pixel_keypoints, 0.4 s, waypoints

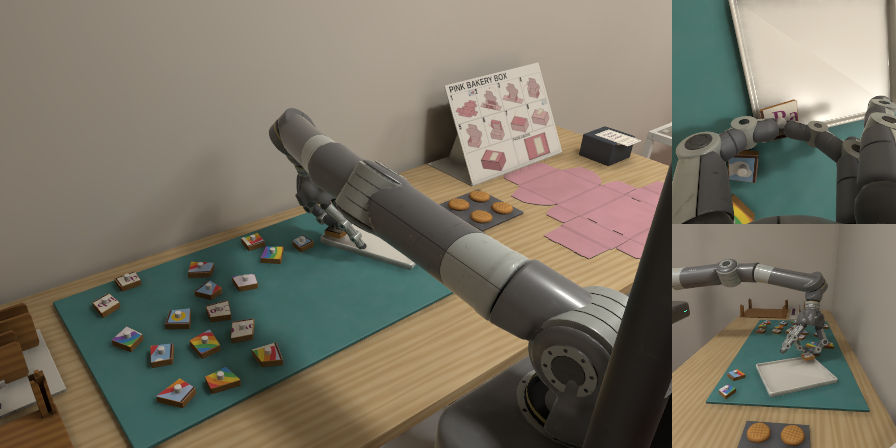R 3 3 1471, 34 72 60, 73 20 -65, 5, tips 0 -18 158, 30 106 172, 0 10 160, -30 96 176. Base. Camera 806, 0 -86 -51

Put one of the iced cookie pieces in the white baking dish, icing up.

R483453506497507504502509507t500505497i500502499m500492496r500500500 B500500500
